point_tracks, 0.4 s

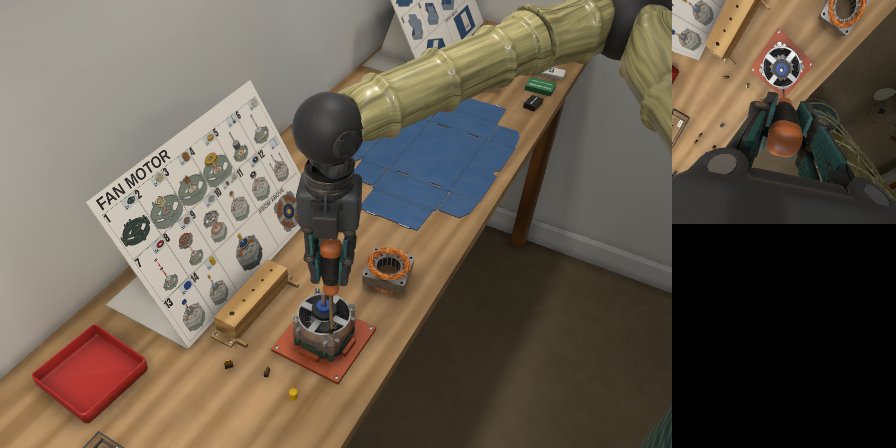R -7 57 948, 1 74 67, 99 8 -10, 27. Camera 921, 0 -74 -68
0: (328.7, 198.4, 0.867)
1: (313.7, 261.3, 0.950)
2: (346.2, 264.0, 0.946)

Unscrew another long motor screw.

0: (329.3, 200.3, 0.867)
1: (325.5, 267.3, 0.943)
2: (336.2, 260.4, 0.953)
